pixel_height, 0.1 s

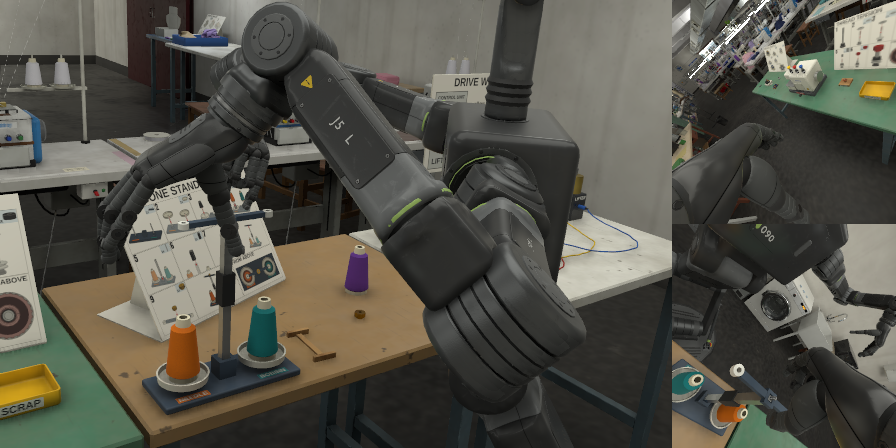R -144 354 1161, -27 94 -20, 58 -1 -81, 37, tips 14 12 126, 16 85 127, 5 44 89, -10 40 66, -22 39 59. L -141 259 666, 0 100 1, 99 -1 15, 96, tips 15 12 123, 21 -106 124, 4 -106 125, -13 -107 122, -28 -104 102. Base. Camera 711, 2 32 95, 100 -7 0

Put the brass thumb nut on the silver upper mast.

R235194357500500500554t501477498i504518498m502553537r500500500l500500499 L175244452 B500500500
